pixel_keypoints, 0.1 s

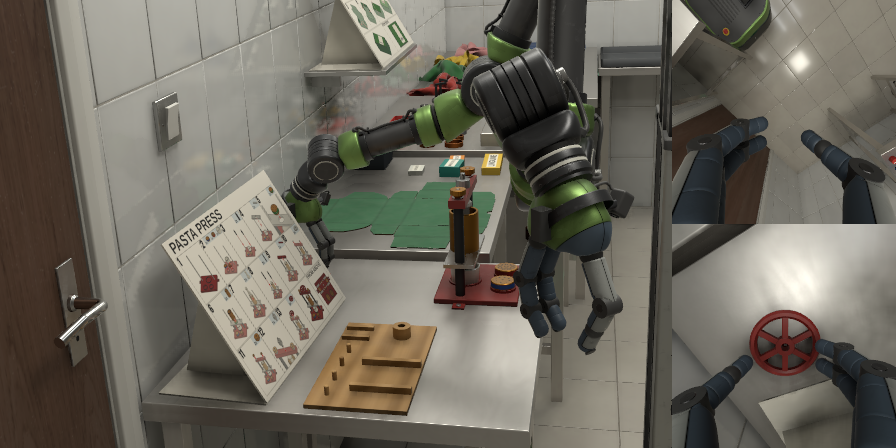R -63 74 1964, 7 95 32, 82 13 -56, 68, tips 0 -43 145, 12 42 147, -12 42 147. L 230 103 938, 7 95 32, 49 25 -84, 36, tips 0 27 145, 12 -26 146, -12 -26 147. Base. Camera 1522, -7 -95 -32

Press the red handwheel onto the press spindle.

R464472501446547505493560496t500482500i500518500m500518500 L730483500751669498709638502t500499500i500500500m500500500 B500500500
